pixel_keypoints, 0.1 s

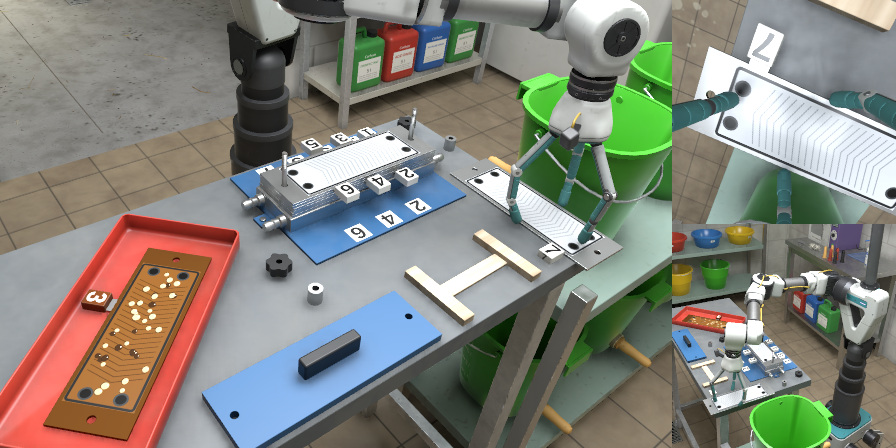R 337 -10 949, -2 82 57, -50 -51 70, 99, tips 0 -56 199, 49 28 199, -49 28 200. Base. Camera 587, 7 -77 -63

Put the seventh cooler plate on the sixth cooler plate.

R734385503740513510691465495t500512500i490494500m510494500 B500500500
